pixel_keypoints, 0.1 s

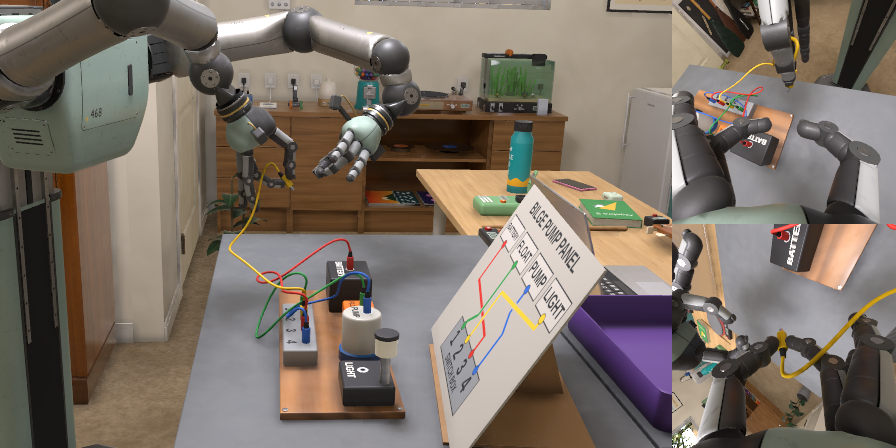R -99 -87 1474, 50 75 43, -77 61 -18, 5, tips 0 -14 144, 23 78 145, 0 9 146, -23 86 142. L -28 -92 1499, -68 68 -29, -36 3 93, 26, tips 0 23 128, 23 -97 133, 0 -21 131, -23 -98 133. Base. Camera 551, 3 -96 -28

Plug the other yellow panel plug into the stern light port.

R412351486454424482446433485t500530483i500500500m500458468r500503498 L541348492500419492512416490t500500500i500495496m500500500r500496497 B500500500
